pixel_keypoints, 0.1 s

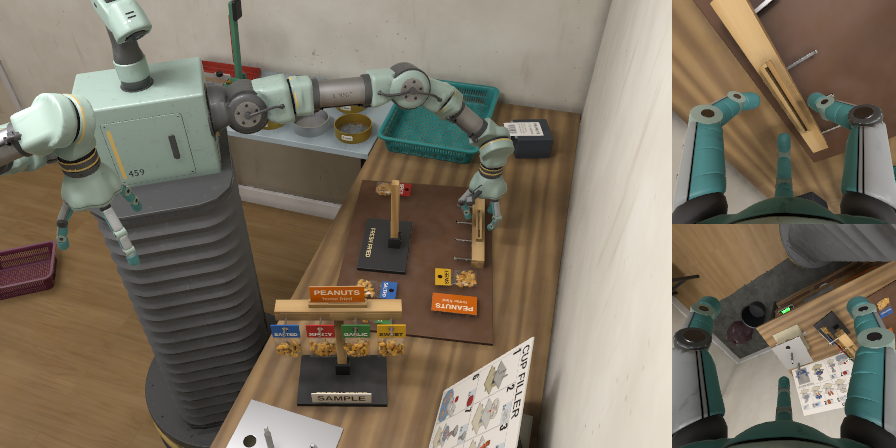R -397 19 1059, 5 73 68, 98 -18 12, 142, tips 0 -82 147, 71 41 147, -71 41 147. L 401 -21 1631, 4 74 67, -98 -10 17, 62, tips 0 39 147, 34 -19 147, -34 -19 147. Base. Camera 1950, -5 -74 -68

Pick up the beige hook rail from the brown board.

R254435500229527500322502500 L651436502630486502660489502t500500500i500500500m500500500 B500500500
